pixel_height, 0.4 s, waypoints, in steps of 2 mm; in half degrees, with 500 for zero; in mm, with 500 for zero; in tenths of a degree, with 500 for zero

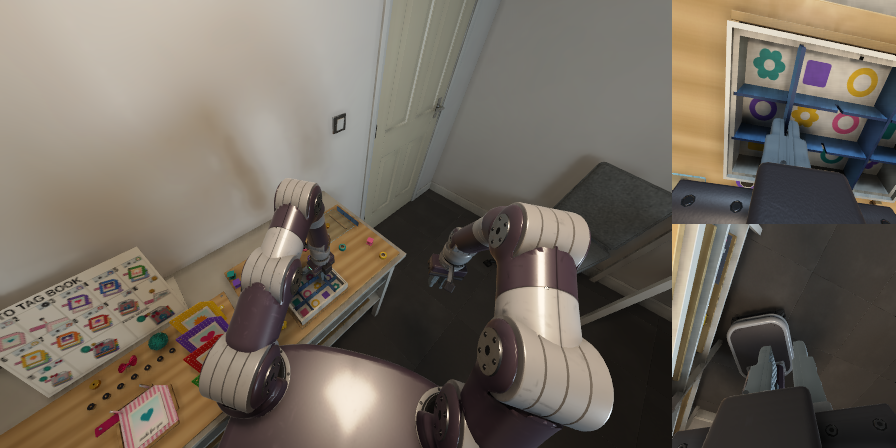R 332 690 360, 0 100 0, 98 0 -21, 20. L -56 814 455, 0 100 0, -75 1 -66, 2. Base. Camera 1712, 0 74 67, 100 0 0

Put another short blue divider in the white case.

R435281511500500500500 L321275445500500500498 B500500500
